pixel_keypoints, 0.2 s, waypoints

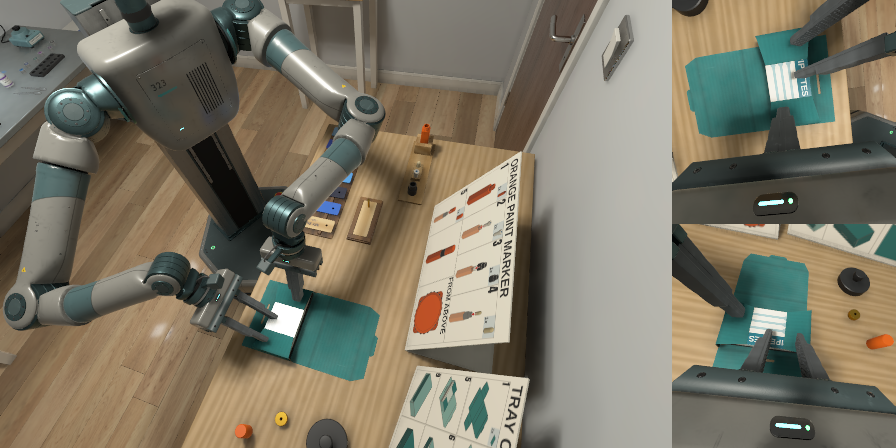R -165 244 835, 67 55 50, -31 81 -49, 44. L -95 175 869, 2 73 68, -95 -21 25, 0. Base. Camera 867, -10 -53 -84

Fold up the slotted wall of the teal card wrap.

R389624501436634502427668512 L457555505457600506467604504 B500500500
